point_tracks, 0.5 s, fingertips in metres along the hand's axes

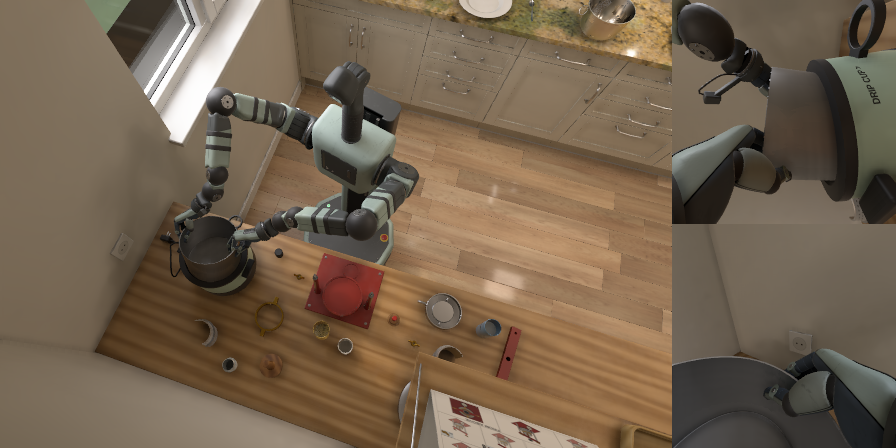R -519 51 1380, -8 95 30, -99 -11 7, 0, tips 20 33 104, 19 41 103, 5 41 103, -8 36 47. L -337 98 1358, -43 84 34, 90 37 23, 0, tips 3 -38 101, 19 -42 104, 6 -46 104, -8 -37 47. Base. Camera 1527, 0 -38 -93
0: (182.5, 204.2, 1.344)
1: (186.4, 238.3, 1.379)
2: (180.7, 237.6, 1.381)
3 thumb: (0.020, 0.033, 0.104)
4 index: (0.019, 0.041, 0.103)
5 middle: (0.005, 0.041, 0.103)
6 ring: (-0.008, 0.036, 0.047)
10: (247.6, 222.3, 1.317)
11: (237.8, 253.3, 1.360)
12: (232.1, 251.2, 1.355)
13 thumb: (0.003, -0.038, 0.101)
14 index: (0.019, -0.042, 0.104)
15 middle: (0.006, -0.046, 0.104)
16 ring: (-0.008, -0.037, 0.047)
base: (0.000, 0.000, 0.000)

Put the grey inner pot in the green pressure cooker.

0: (183.0, 204.4, 1.347)
1: (186.9, 238.3, 1.383)
2: (181.3, 237.7, 1.385)
3 thumb: (0.024, 0.081, 0.060)
4 index: (0.014, 0.018, 0.088)
5 middle: (0.003, 0.019, 0.085)
6 ring: (-0.008, 0.037, 0.047)
10: (246.1, 225.7, 1.327)
11: (237.2, 256.2, 1.372)
12: (231.4, 254.1, 1.368)
13 thumb: (0.023, -0.081, 0.061)
14 index: (0.012, -0.017, 0.087)
15 middle: (0.003, -0.023, 0.087)
16 ring: (-0.009, -0.036, 0.047)
